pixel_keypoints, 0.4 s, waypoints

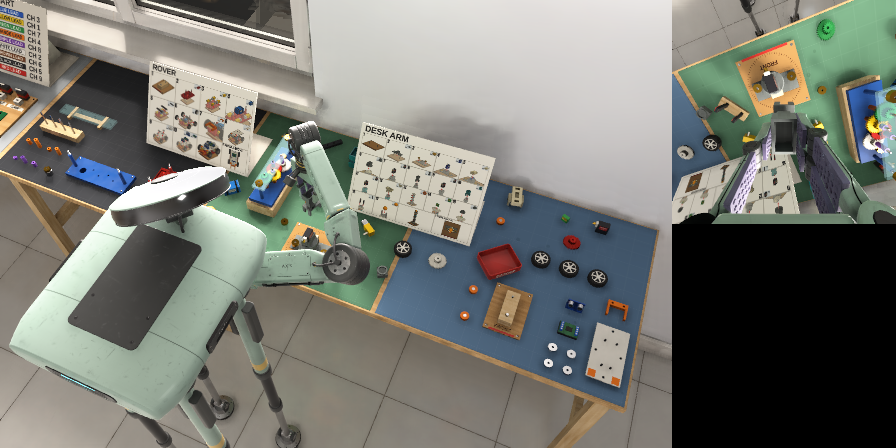R -74 -89 1824, 3 57 82, -72 -55 41, 27. Base. Camera 1669, -3 -57 -82

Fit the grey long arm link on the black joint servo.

R469435498478477501466471495 B500500500
